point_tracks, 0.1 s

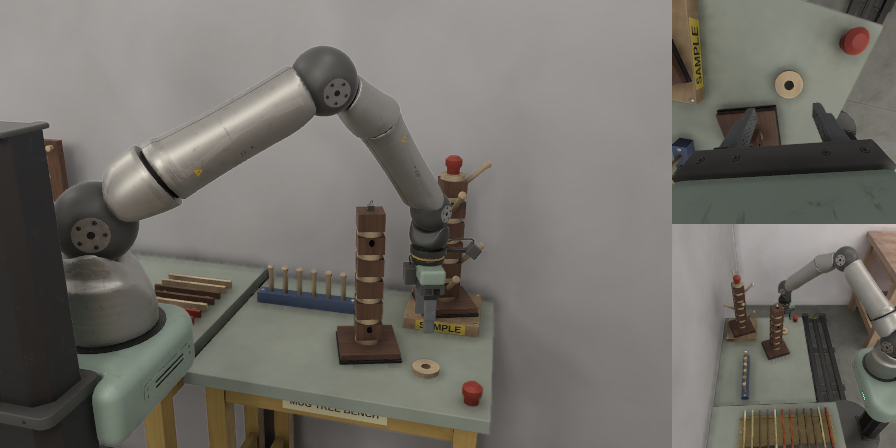R 176 185 1179, -1 95 32, 6 32 -95, 73. Base. Camera 1391, 1 -95 -32
0: (426.6, 260.0, 1.141)
1: (418.8, 305.6, 1.222)
2: (428.0, 327.2, 1.135)
base: (0.000, 0.000, 0.000)

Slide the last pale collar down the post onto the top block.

0: (428.8, 284.1, 1.148)
1: (421.1, 327.7, 1.230)
2: (430.5, 350.9, 1.142)
